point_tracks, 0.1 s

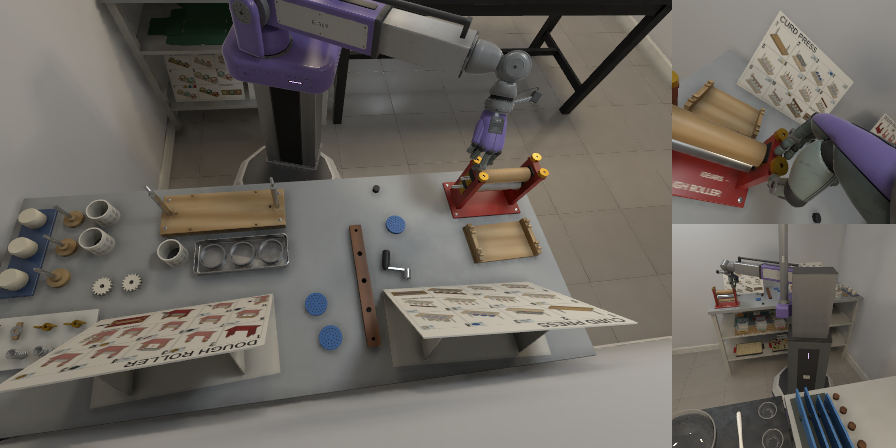R 388 -172 855, -8 43 90, -16 89 -44, 27, tips 14 24 122, 24 64 123, 6 68 122, -8 29 65, -17 31 57. Base. Camera 1705, 7 -43 -90
0: (502.2, 128.8, 0.747)
1: (477.3, 152.7, 0.865)
2: (478.1, 166.7, 0.845)
3: (0.014, 0.024, 0.122)
4: (0.024, 0.064, 0.123)
5: (0.006, 0.068, 0.122)
6: (-0.008, 0.029, 0.065)
7: (-0.017, 0.031, 0.057)
base: (0.000, 0.000, 0.000)

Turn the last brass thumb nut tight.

0: (502.2, 128.4, 0.747)
1: (473.7, 152.3, 0.865)
2: (482.4, 166.5, 0.846)
3: (0.014, 0.025, 0.122)
4: (0.024, 0.067, 0.123)
5: (0.006, 0.069, 0.122)
6: (-0.008, 0.029, 0.069)
7: (-0.018, 0.032, 0.061)
